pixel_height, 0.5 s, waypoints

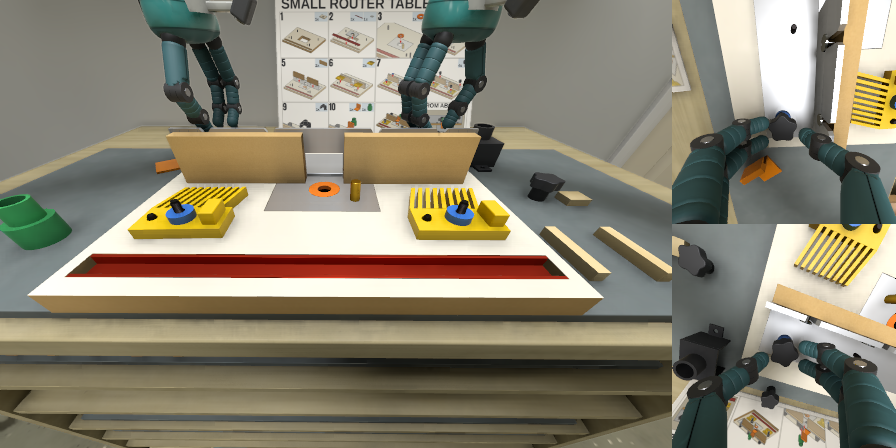R 141 80 338, 0 100 0, -93 1 -38, 32, tips 0 -25 145, 12 24 146, -12 23 146. L -170 80 339, 0 100 0, -10 0 -100, 32, tips 0 25 145, 12 -24 146, -12 -24 146. Base. Head 0 38. Camera 179, 0 62 79, 100 0 0

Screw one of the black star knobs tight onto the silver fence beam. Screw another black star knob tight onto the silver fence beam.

R435119100500364499502t500499500i500501500m500501500 L215119100500364499502t500501500i500499500m500499500 B500500500
